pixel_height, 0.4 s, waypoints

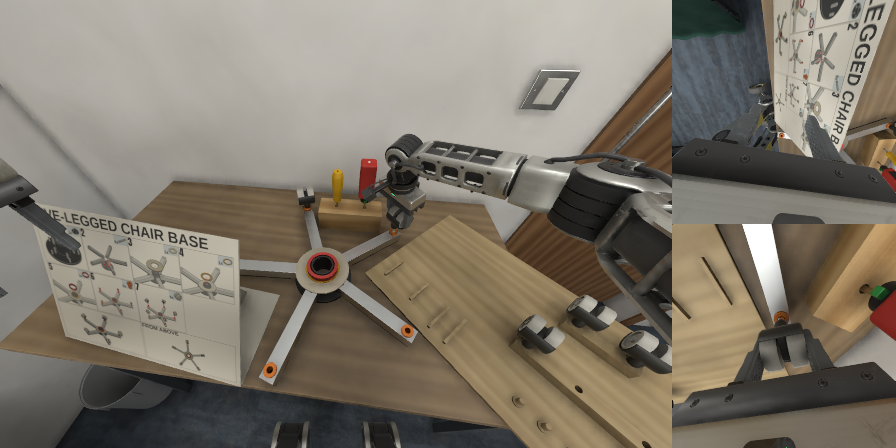R 174 434 444, 16 98 11, -54 0 84, 49. L -362 223 151, 1 100 -1, 40 0 91, 62. Base. Head 0 46. Camera 529, 0 72 69, 100 0 0

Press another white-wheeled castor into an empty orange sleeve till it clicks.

R398217091495500508490 L029261307 B500500500
